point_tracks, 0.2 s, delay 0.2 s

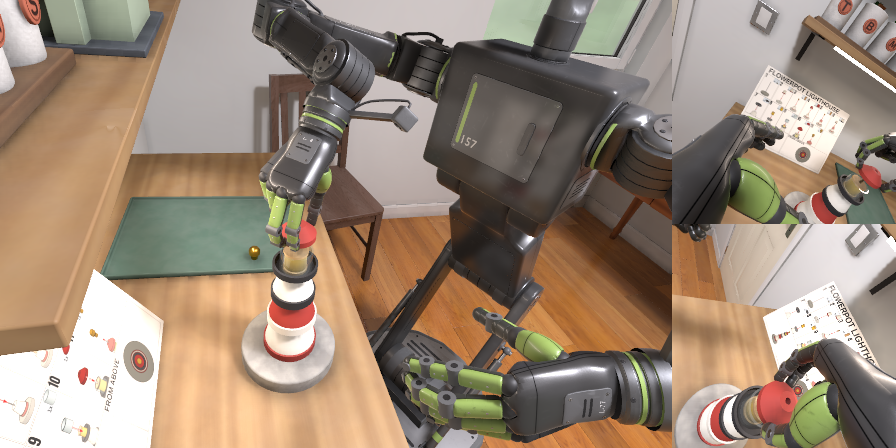R -52 10 546, -14 78 61, -46 49 -74, 46, tips 14 12 125, 24 72 126, 6 74 125, -11 43 55, -22 42 51. L 120 122 399, -63 -18 75, 76 -31 57, 96, tips 15 12 123, 21 -106 124, 4 -106 125, -13 -107 122, -28 -104 102. Base. Camera 625, 12 -80 -59
0: (306.1, 154.4, 0.473)
1: (310.3, 218.7, 0.570)
2: (285.4, 242.1, 0.521)
3: (0.014, 0.012, 0.125)
4: (0.024, 0.072, 0.126)
5: (0.006, 0.074, 0.125)
6: (-0.011, 0.043, 0.055)
7: (-0.022, 0.042, 0.051)
10: (579.3, 402.4, 0.309)
11: (481.5, 315.4, 0.432)
12: (414.6, 369.8, 0.366)
13: (0.015, 0.012, 0.123)
14: (0.021, -0.106, 0.124)
15: (0.004, -0.106, 0.125)
16: (-0.013, -0.107, 0.122)
17: (-0.028, -0.104, 0.102)
base: (0.000, 0.000, 0.000)

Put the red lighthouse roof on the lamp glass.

0: (304.9, 173.1, 0.488)
1: (306.7, 235.1, 0.580)
2: (287.8, 253.8, 0.542)
3: (0.016, 0.026, 0.123)
4: (0.023, 0.064, 0.124)
5: (0.006, 0.068, 0.123)
10: (579.6, 402.5, 0.308)
11: (481.6, 315.5, 0.431)
12: (414.7, 370.0, 0.366)
